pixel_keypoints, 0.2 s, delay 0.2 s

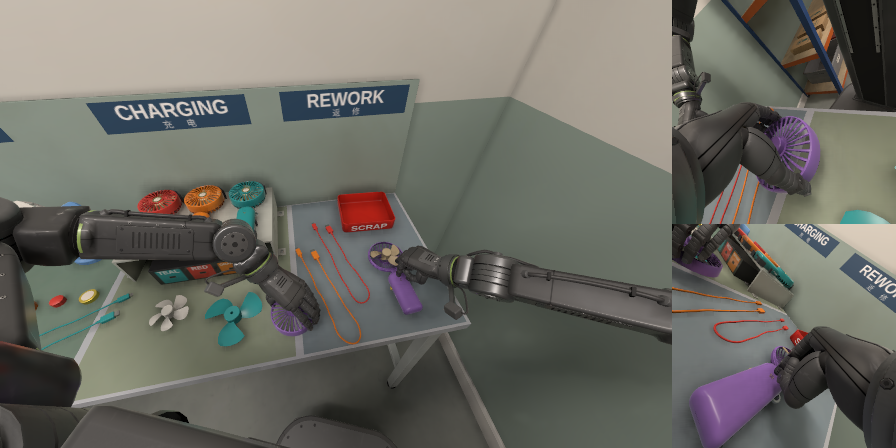R 155 121 572, -24 50 83, -68 -69 22, 0, tips 18 37 68, 14 41 105, 5 36 62, -8 33 56, -19 33 50. L -97 190 505, 0 70 71, -89 -32 32, 81, tips 12 8 103, 19 -92 102, 3 -94 104, -11 -92 102, -23 -84 88. Base. Camera 532, 0 -70 -71

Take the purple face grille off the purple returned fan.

R591545505566578504560568504t500500500i499502501m500500500r500500500l500500500 L445601546437626534472656541t499451495i495527504m502525501r504517503l500499500
